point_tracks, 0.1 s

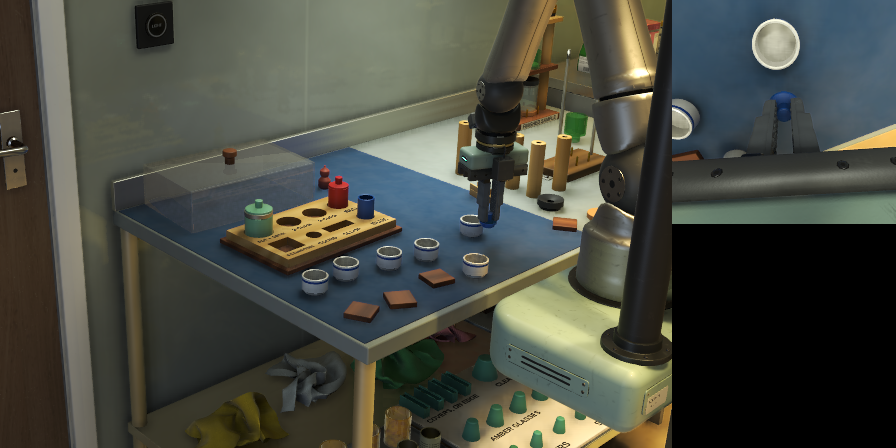R 267 -19 1807, -3 92 39, 94 -12 33, 12. Camera 738, 3 -92 -39
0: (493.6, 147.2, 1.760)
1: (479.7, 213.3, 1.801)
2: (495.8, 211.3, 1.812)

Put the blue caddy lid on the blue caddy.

0: (466.8, 132.7, 1.762)
1: (456.4, 198.8, 1.805)
2: (466.9, 197.5, 1.812)
